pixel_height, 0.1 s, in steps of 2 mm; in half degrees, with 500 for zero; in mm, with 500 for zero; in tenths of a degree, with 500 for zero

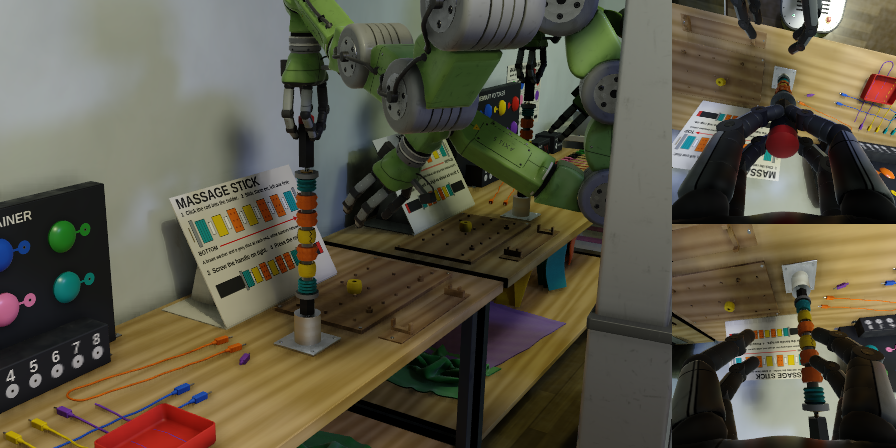R 63 405 1490, -47 78 41, -66 0 -75, 62, tips 18 -40 147, 18 39 147, -18 39 147, -18 -39 147. L -55 262 1523, 1 100 0, -41 0 -91, 0, tips 18 7 146, 18 -8 146, -18 -11 146, -18 7 145. Base. Camera 1414, 0 28 96, 100 0 0

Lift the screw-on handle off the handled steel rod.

R367210504500500500501t500500500i500500500m500500500r500500500 L305131577500453500500t500491495i500514493m500514494r500486494 B500500500
